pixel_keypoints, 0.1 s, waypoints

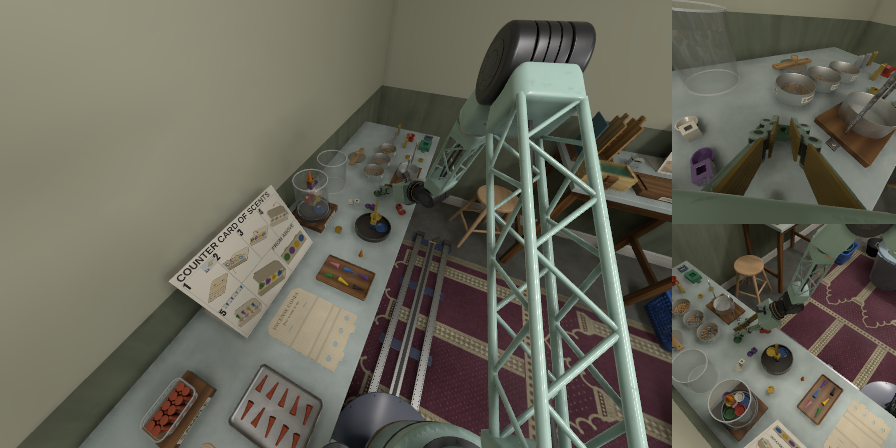R 251 -183 1139, -32 -21 92, 92 -29 25, 22. Base. Camera 781, 0 -66 -76

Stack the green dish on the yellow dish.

R561447500545446501550444498 B500500500
